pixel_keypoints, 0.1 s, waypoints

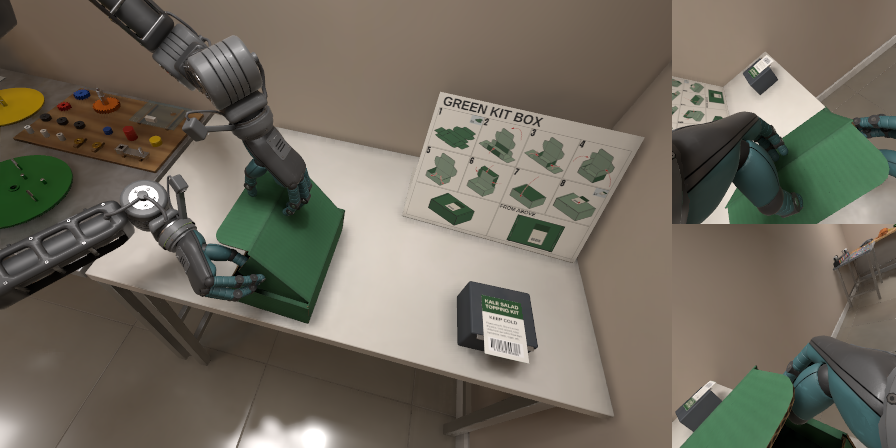R -139 93 581, 87 25 42, 7 79 -61, 0, tips 16 36 124, 22 50 125, 5 49 123, -12 47 120. L -117 -44 597, -31 51 80, -90 -43 -8, 54, tips 15 -13 124, 21 -81 125, 4 -81 125, -12 -81 122. Base. Camera 1455, 7 -61 -79

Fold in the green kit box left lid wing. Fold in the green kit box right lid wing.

R347556501t498506498i499494497m500499500r500501500 L447394501414448500454476501t500500500i500500500m500499500r500501500
